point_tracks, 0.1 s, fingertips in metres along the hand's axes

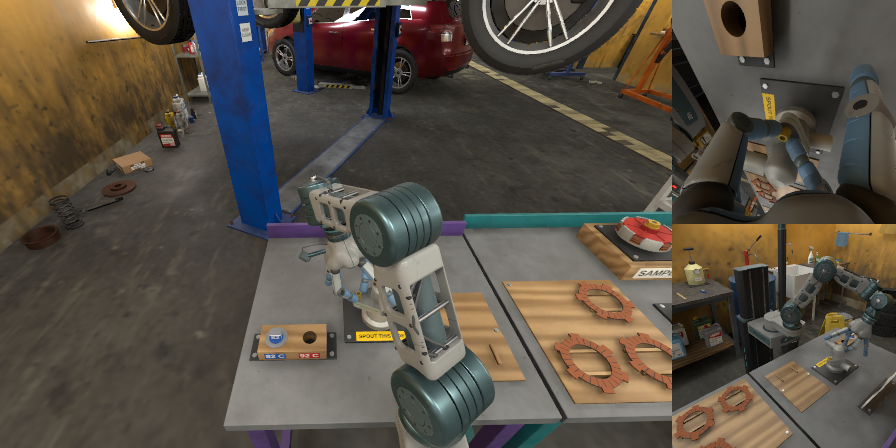R 56 171 750, 30 89 34, 67 -45 59, 16, tips 0 -18 156, 111 0 149, 0 17 156, -112 0 148. Base. Camera 1558, 0 -79 -61
0: (343.8, 249.9, 0.709)
1: (352.9, 295.5, 0.739)
2: (362.0, 287.1, 0.760)
3 thumb: (0.000, -0.018, 0.156)
4 index: (0.111, 0.000, 0.149)
5 middle: (0.000, 0.017, 0.156)
6 ring: (-0.112, 0.000, 0.148)
base: (0.000, 0.000, 0.000)

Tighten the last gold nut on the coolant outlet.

0: (342.9, 256.2, 0.687)
1: (355.8, 297.7, 0.734)
2: (358.5, 286.2, 0.763)
4 index: (0.111, 0.000, 0.148)
5 middle: (0.000, 0.019, 0.156)
